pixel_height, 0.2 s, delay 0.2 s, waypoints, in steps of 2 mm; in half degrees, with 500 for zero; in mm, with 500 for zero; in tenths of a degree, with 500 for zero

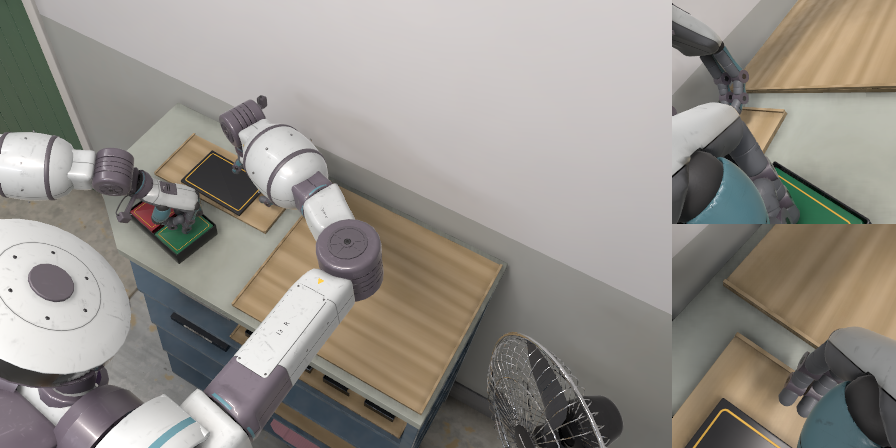R -169 1316 1061, -44 85 29, 75 53 -39, 76, tips 22 10 153, 30 106 155, 6 106 154. L -329 1351 944, 0 100 0, -95 0 -30, 0, tips 30 -54 100, 26 -59 153, 8 -54 93. Base. Camera 2267, 2 81 58, 100 -3 0

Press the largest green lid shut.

R252181475500500500499i500500499m500500500 L183226455500500501500t500499499i499495501m501500500 B500500500
